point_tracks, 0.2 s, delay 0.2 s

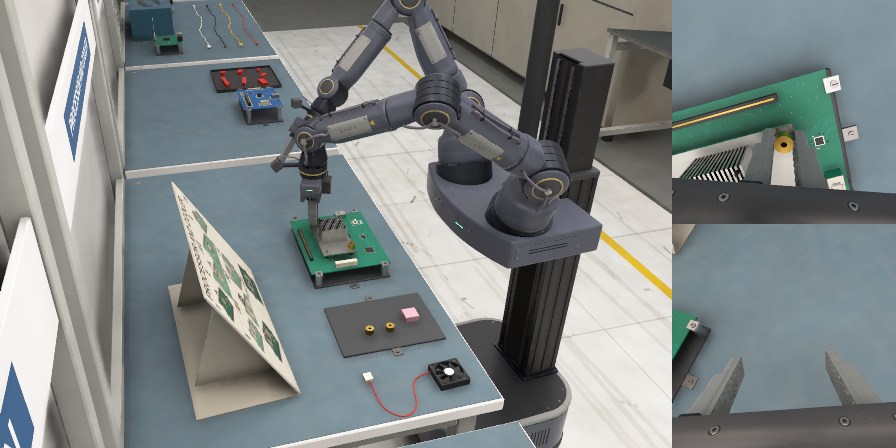R -121 -166 1802, -50 86 5, -63 -41 67, 78. L -57 -16 1643, -1 85 52, 10 -52 85, 17. Base. Camera 908, 0 -86 -52
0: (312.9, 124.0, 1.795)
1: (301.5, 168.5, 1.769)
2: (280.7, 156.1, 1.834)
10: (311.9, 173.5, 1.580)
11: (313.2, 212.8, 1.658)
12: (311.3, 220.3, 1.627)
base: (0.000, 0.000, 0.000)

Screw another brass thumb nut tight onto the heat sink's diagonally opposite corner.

0: (312.8, 124.0, 1.795)
1: (301.4, 168.5, 1.769)
2: (280.6, 156.1, 1.834)
10: (312.0, 174.4, 1.580)
11: (316.0, 216.2, 1.648)
12: (309.1, 218.4, 1.638)
